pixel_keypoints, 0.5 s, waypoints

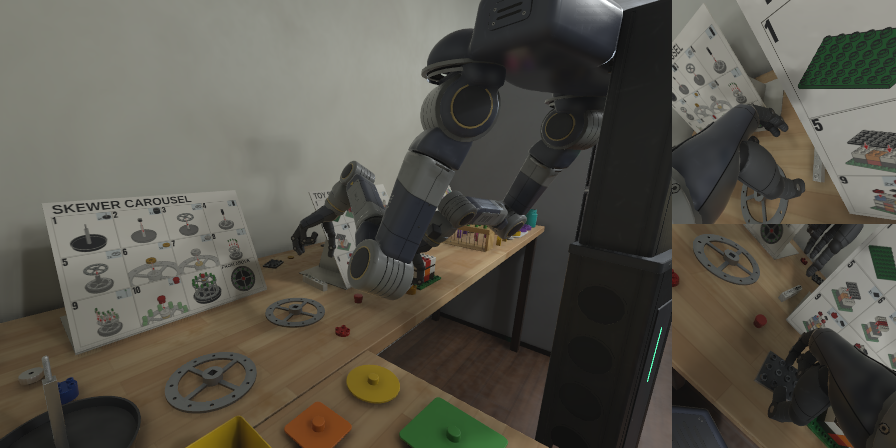R 173 156 830, -3 98 21, -88 -12 47, 20, tips 17 23 107, 17 70 108, 6 45 63, -10 42 56, -22 42 51. L -57 75 879, -2 98 21, 96 8 -26, 71, tips 15 -4 124, 24 -89 125, 7 -90 125, -10 -40 66, -21 -39 60. Base. Camera 373, 2 -98 -21

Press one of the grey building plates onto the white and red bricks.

R572500532573566540564565522t501508498i501491497m500500501r500500500l500500500 L479475500496541499463537501t500500500i500500500m500499500r500500500l500500500 B500500500
